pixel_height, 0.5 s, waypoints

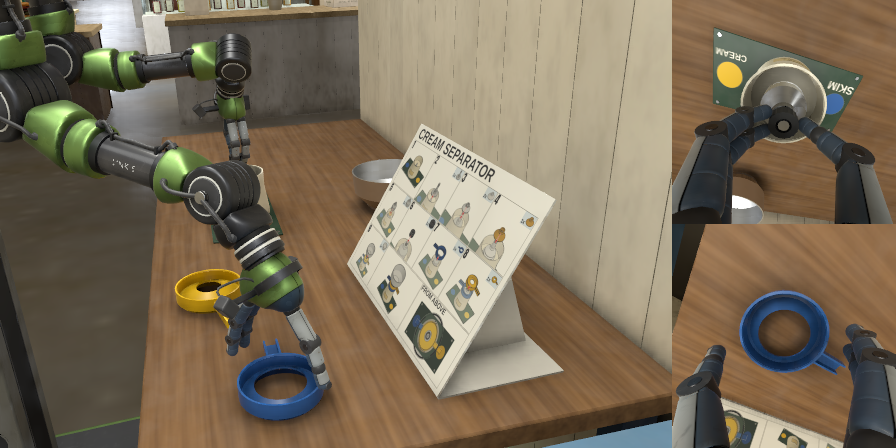R -95 485 699, 0 100 1, -80 0 59, 126, tips 0 -76 145, 12 74 147, -12 74 146. L -241 400 1375, 1 100 0, -41 0 91, 28, tips 0 24 146, 12 -21 147, -12 -21 146. Base. Camera 545, -1 39 92, 100 4 0

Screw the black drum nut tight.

R277358060t500501500i500499499m500500500 L235154146500596501482t500491497i500508498m500507498 B500500500
